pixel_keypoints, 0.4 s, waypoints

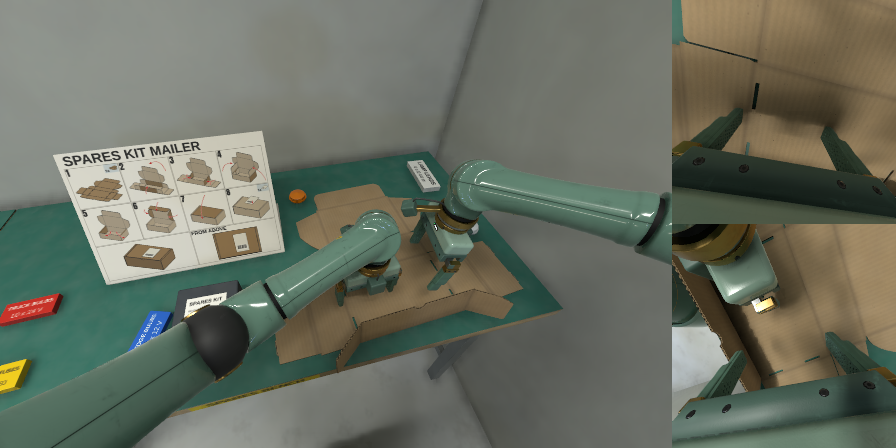R 189 78 591, -18 68 71, -11 -73 67, 110. L 67 157 629, -1 66 75, 95 -22 20, 109. Base. Head 0 47. Camera 1381, 0 -68 -73

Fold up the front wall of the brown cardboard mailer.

R619473522598570510592504519 L534564516554594515499618512 B500500500 E500500
